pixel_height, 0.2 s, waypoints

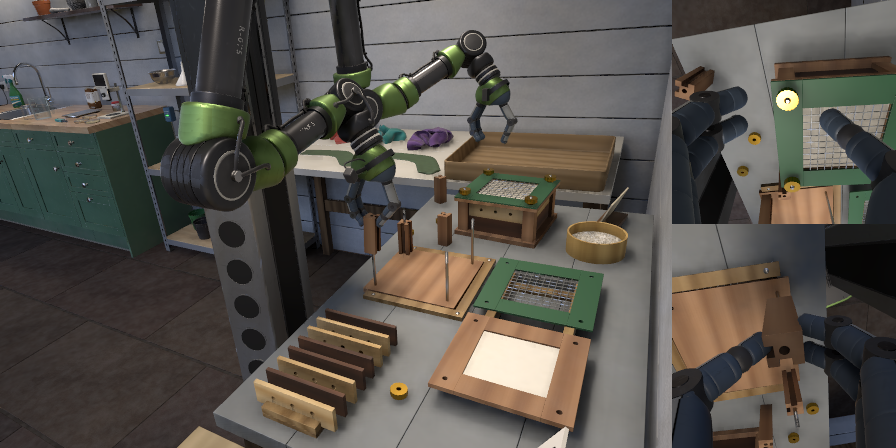R 33 398 909, -9 100 2, -83 -8 55, 18, tips 0 -17 143, 12 17 146, -12 18 146. L 384 360 1298, 0 100 0, 70 0 -71, 53, tips 0 36 145, 12 -35 147, -12 -35 147. Base. Camera 565, -4 40 91, 99 10 0

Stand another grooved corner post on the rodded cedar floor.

R371220162501500499485t500525488i500478491m500476489 L491135205500500500501t500500500i500499500m500499500
